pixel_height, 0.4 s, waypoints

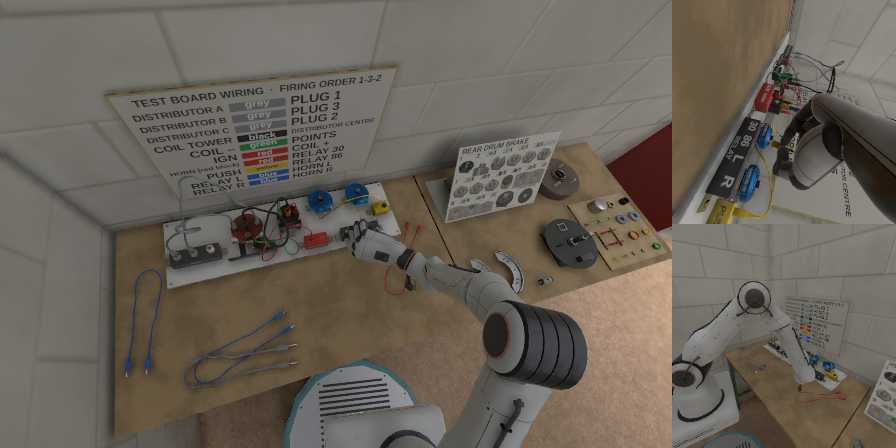R 173 880 428, -22 41 89, -98 -10 -19, 0, tips 25 52 155, 26 77 157, 9 63 91, -14 61 81, -31 59 74. Base. Camera 989, 10 89 44, 99 -11 0

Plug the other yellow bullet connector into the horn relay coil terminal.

R356221095512501501500t502513494i503489494m500501498r500501499l500500498
